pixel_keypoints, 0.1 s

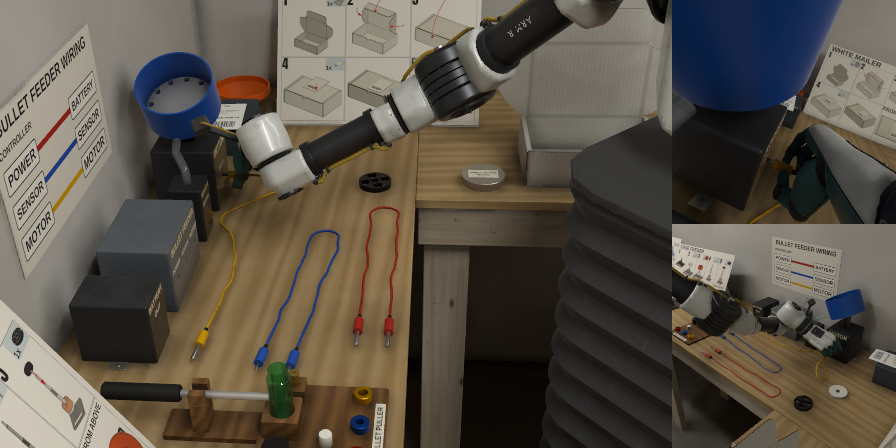R -175 -82 1587, -30 66 69, 9 -70 71, 1, tips 17 35 105, 18 57 108, 6 45 63, -10 43 56, -22 42 51. Base. Camera 809, -4 -85 -53

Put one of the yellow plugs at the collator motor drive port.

R419358500402435501403426499t503518489i505480487m500500500r500500500l500500500 B500500500
